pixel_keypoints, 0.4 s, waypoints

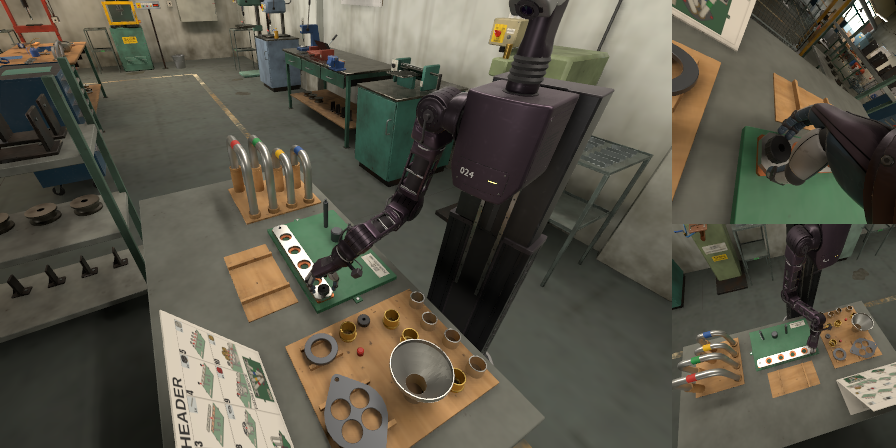R -36 188 914, 0 80 60, -100 -1 2, 45, tips 9 11 104, 21 68 105, 6 69 105, -8 34 50, -18 33 45. Base. Camera 741, 1 -80 -60

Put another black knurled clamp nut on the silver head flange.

R489533461502579470476583458t503498500i499501500m499501500r500500505l501500502 B500500500
